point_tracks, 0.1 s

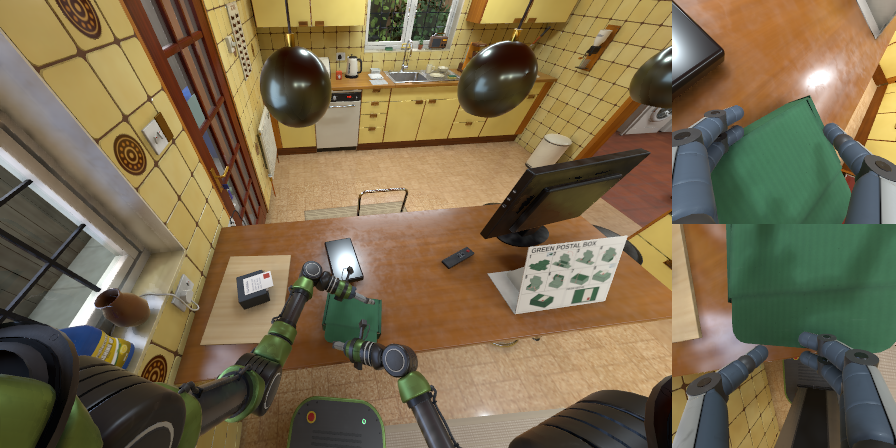R 38 411 760, -26 35 90, 96 22 19, 33, tips 0 -26 145, 12 24 147, -12 25 147. L 99 282 876, 65 42 64, 64 16 -75, 86, tips 0 52 146, 12 -51 147, -12 -51 146. Base. Camera 939, 0 -68 -74
0: (358.7, 349.7, 0.652)
1: (338.6, 343.2, 0.755)
2: (353.4, 345.0, 0.765)
3: (0.000, -0.026, 0.145)
4: (0.012, 0.024, 0.147)
5: (-0.012, 0.025, 0.147)
10: (341.1, 288.0, 0.800)
11: (370.6, 301.0, 0.836)
12: (351.0, 290.0, 0.916)
13: (0.000, 0.052, 0.146)
14: (0.012, -0.051, 0.147)
15: (-0.012, -0.051, 0.146)
base: (0.000, 0.000, 0.000)

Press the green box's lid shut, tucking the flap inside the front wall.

0: (357.6, 360.4, 0.659)
1: (338.3, 345.9, 0.767)
2: (353.1, 346.7, 0.779)
3: (0.000, -0.025, 0.145)
4: (0.012, 0.026, 0.147)
5: (-0.012, 0.024, 0.147)
10: (341.0, 288.0, 0.800)
11: (370.6, 300.9, 0.836)
12: (351.0, 289.9, 0.916)
15: (-0.012, -0.051, 0.147)
